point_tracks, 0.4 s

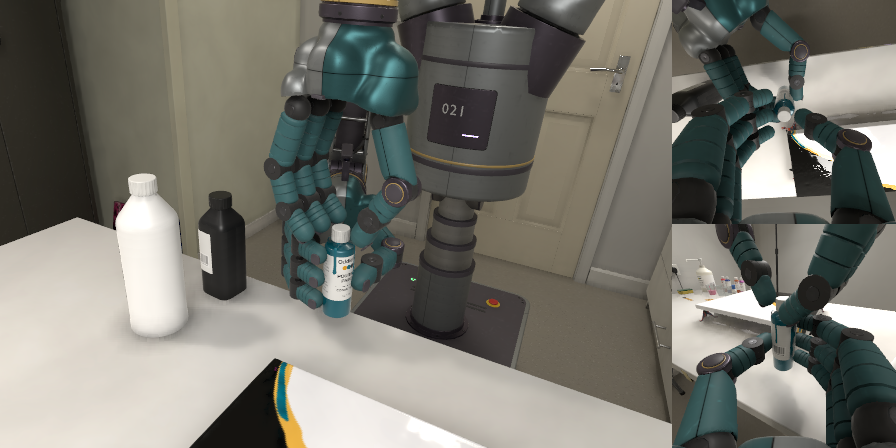R 3 68 637, -5 49 -87, -100 -8 1, 31, tips 0 -31 231, 37 27 234, 0 28 234, -37 28 234. L 7 -5 595, -7 91 42, 82 29 -50, 36, tips 0 33 232, 37 -30 234, 0 -31 235, -37 -30 234. Camera 1199, 6 -90 -42
0: (340.1, 228.7, 0.741)
1: (355.4, 274.1, 0.637)
2: (318.4, 271.1, 0.637)
3: (0.000, -0.031, 0.231)
4: (0.037, 0.027, 0.234)
5: (0.000, 0.028, 0.234)
6: (-0.037, 0.028, 0.234)
10: (348.0, 126.2, 0.545)
11: (358.8, 225.8, 0.581)
12: (322.8, 213.1, 0.609)
13: (0.000, 0.033, 0.232)
14: (0.037, -0.030, 0.234)
15: (0.000, -0.031, 0.235)
16: (-0.037, -0.030, 0.234)

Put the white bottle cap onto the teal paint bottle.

0: (340.2, 228.5, 0.741)
1: (350.1, 273.4, 0.637)
2: (323.8, 271.3, 0.637)
3: (0.000, -0.008, 0.222)
4: (0.037, 0.016, 0.230)
5: (0.000, 0.012, 0.228)
6: (-0.037, 0.015, 0.229)
10: (346.4, 125.4, 0.544)
11: (361.0, 217.8, 0.601)
12: (318.6, 219.8, 0.588)
13: (0.000, 0.033, 0.231)
15: (0.000, -0.032, 0.235)
